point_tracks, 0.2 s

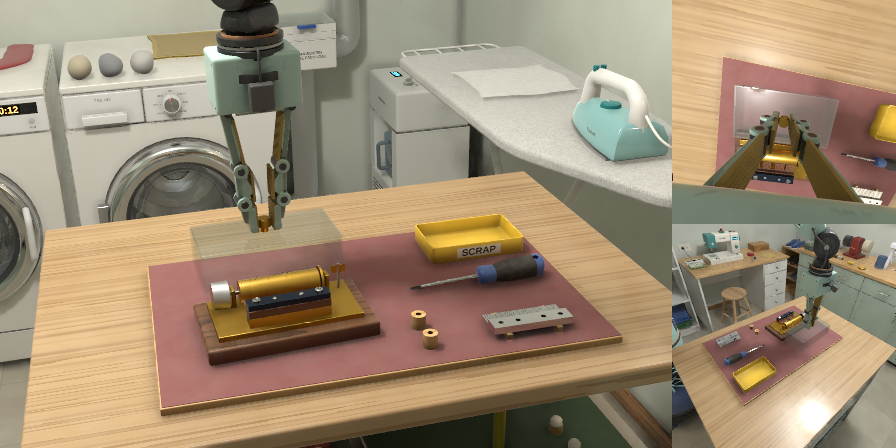R -105 -17 1330, 4 91 41, 96 -15 24, 20. Camera 652, -3 -91 -41
0: (256.3, 132.5, 1.281)
1: (248.6, 213.5, 1.325)
2: (275.9, 209.5, 1.335)

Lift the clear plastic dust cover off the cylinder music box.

0: (257.5, 145.7, 1.288)
1: (253.4, 225.2, 1.333)
2: (273.0, 222.3, 1.340)
